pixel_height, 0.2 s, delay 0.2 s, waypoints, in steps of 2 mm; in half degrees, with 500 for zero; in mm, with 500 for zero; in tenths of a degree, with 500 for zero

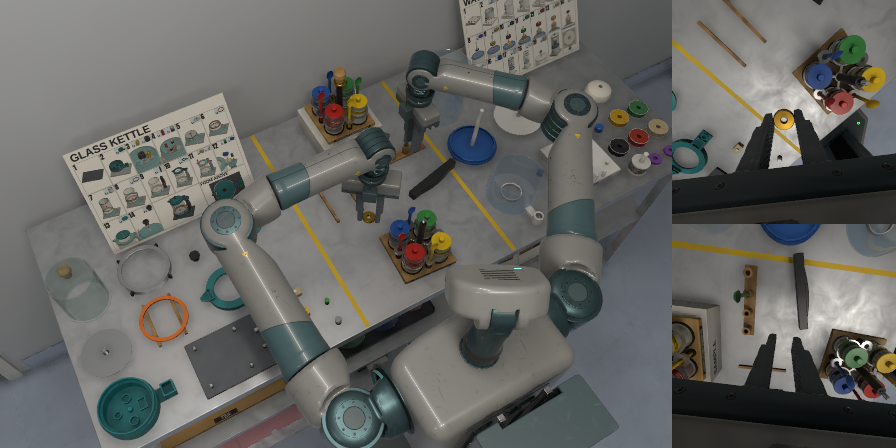R 195 1331 1046, 0 100 -2, 46 -1 -89, 24. L 76 1315 813, 0 100 -1, 99 0 -15, 31. Base. Camera 2291, 0 86 51, 100 0 0

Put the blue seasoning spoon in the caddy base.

R410118471502497500500 L412214483500500499491 B500500500
